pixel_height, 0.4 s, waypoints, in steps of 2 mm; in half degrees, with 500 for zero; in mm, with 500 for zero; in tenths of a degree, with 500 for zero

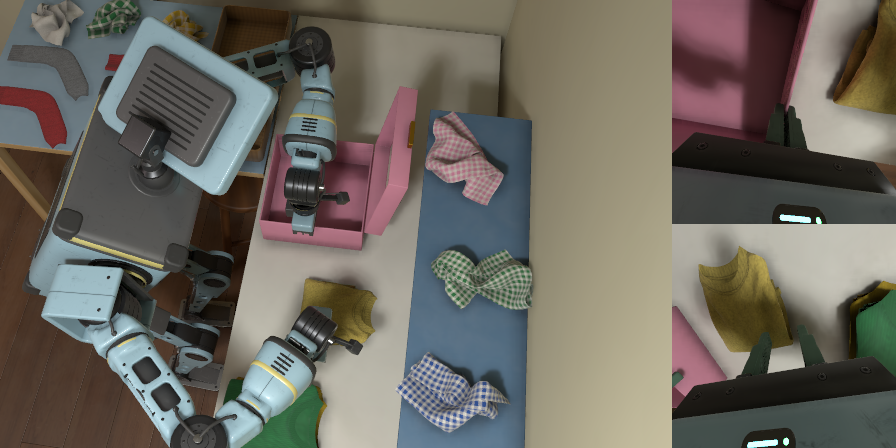R -47 1535 467, 3 98 21, -13 21 -97, 37. L -77 1521 736, 2 100 0, -14 1 -99, 4. Base. Camera 2399, -1 90 44, 100 1 0

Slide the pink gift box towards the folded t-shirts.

R320337432 L308228438500501501515 B500500500
